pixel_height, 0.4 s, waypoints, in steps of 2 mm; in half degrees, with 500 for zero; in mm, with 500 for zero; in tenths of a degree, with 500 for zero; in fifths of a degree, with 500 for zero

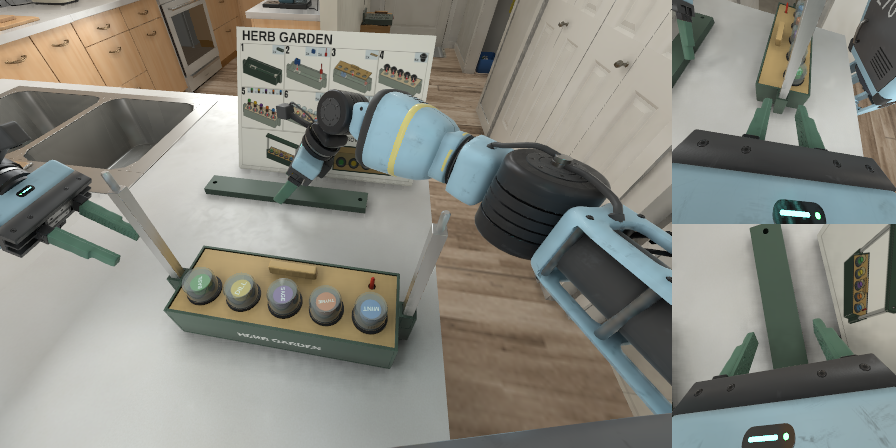R -106 394 484, -58 81 10, 17 0 99, 78. L -290 300 243, 80 58 -14, -17 0 -98, 34. Base. Head -6 47. Camera 1342, 0 73 68, 100 0 0

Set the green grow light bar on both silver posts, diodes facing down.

R287190465500500500500 L119243521 B500500500
